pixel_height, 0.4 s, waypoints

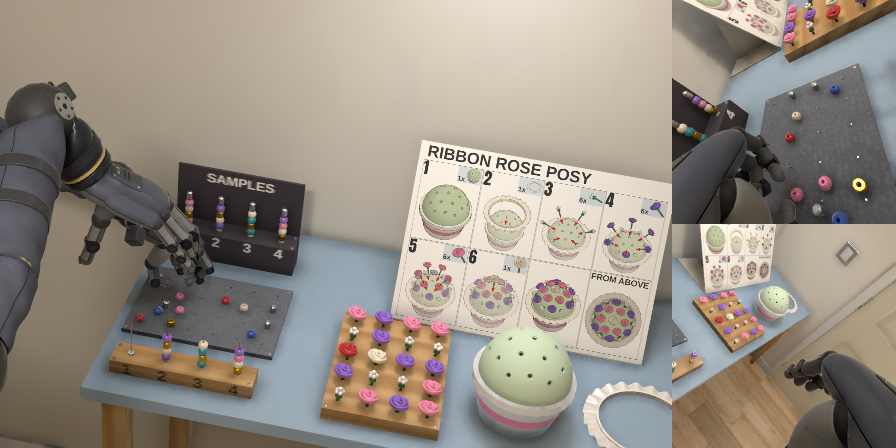R -150 800 1088, 0 100 0, 98 0 17, 96, tips 15 -12 123, 21 106 124, 4 106 125, -13 107 122, -28 104 102. L -133 1129 1459, 0 100 0, -96 0 -29, 9, tips 17 -30 106, 18 -64 108, 6 -44 74, -10 -40 66, -21 -39 59. Camera 1162, 6 56 83, 99 -11 0

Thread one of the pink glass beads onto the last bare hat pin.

R136255362 L178286030500500500501t500500500i499500500m500500500r500500500l500500500
